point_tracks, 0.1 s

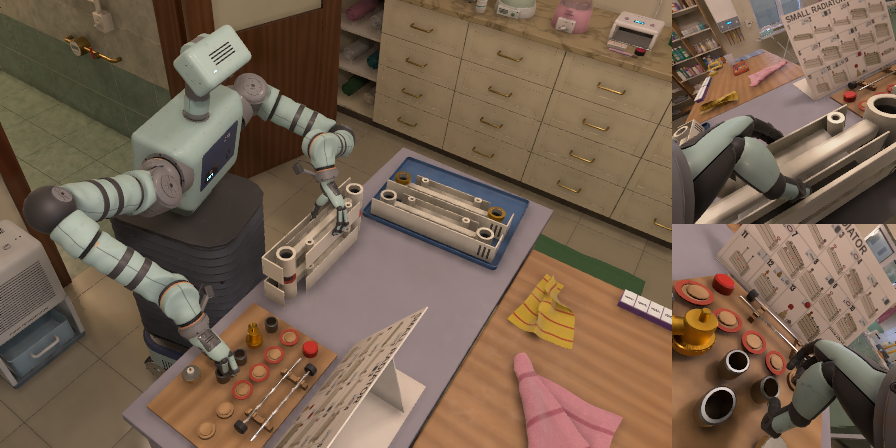R -251 313 1210, -4 72 69, 76 47 -45, 28, tips 13 11 91, 13 68 91, 5 36 62. L -29 3 1427, -35 85 39, -81 -48 32, 57, tips 12 -4 104, 16 -72 105, 3 -74 105. Base. Camera 1968, 4 -72 -69
0: (214.5, 334.0, 1.127)
1: (213.3, 359.6, 1.220)
2: (228.0, 372.5, 1.199)
3: (0.013, 0.011, 0.091)
4: (0.013, 0.068, 0.091)
5: (0.005, 0.036, 0.062)
10: (340.0, 183.3, 1.380)
11: (311.8, 217.0, 1.440)
12: (335.7, 231.4, 1.415)
13: (0.012, -0.004, 0.104)
14: (0.016, -0.072, 0.105)
15: (0.003, -0.074, 0.105)
base: (0.000, 0.000, 0.000)

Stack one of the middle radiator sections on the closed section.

0: (214.3, 333.8, 1.127)
1: (213.2, 359.4, 1.220)
2: (227.9, 372.3, 1.199)
10: (340.1, 182.5, 1.380)
11: (314.1, 217.5, 1.437)
12: (333.5, 229.1, 1.417)
13: (0.016, -0.050, 0.092)
14: (0.017, -0.042, 0.098)
15: (0.003, -0.056, 0.102)
